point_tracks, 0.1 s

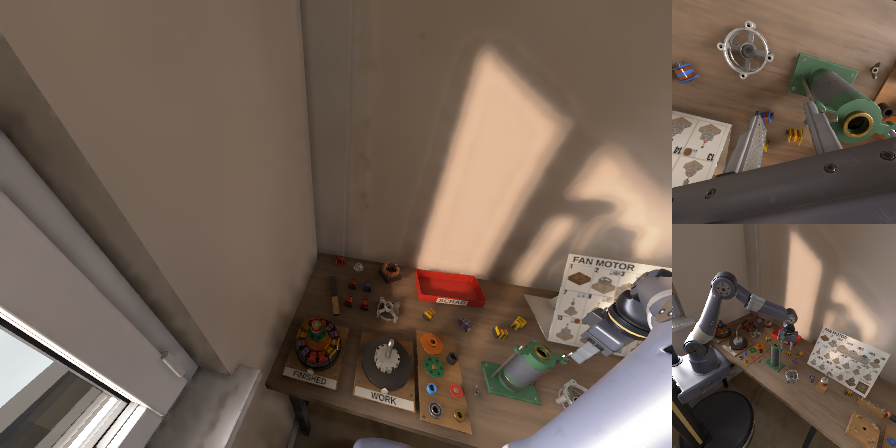R 588 304 527, 0 81 59, -94 19 -27, 42. Base. Camera 764, 0 -81 -59
0: (624.3, 324.6, 0.456)
1: (593.7, 347.6, 0.535)
2: (576.7, 356.9, 0.518)
base: (0.000, 0.000, 0.000)

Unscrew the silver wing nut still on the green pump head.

0: (622.6, 330.1, 0.446)
1: (591.9, 352.6, 0.525)
2: (574.4, 362.2, 0.509)
